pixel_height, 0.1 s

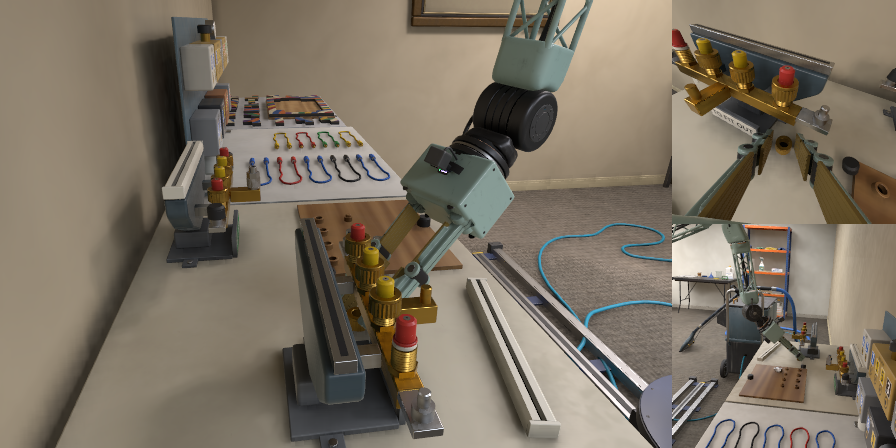R 41 348 549, -63 67 -39, -53 0 85, 43. Base. Camera 379, 0 39 92, 100 -1 0

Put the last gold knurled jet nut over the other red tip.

R363303031500500501501 B500500500
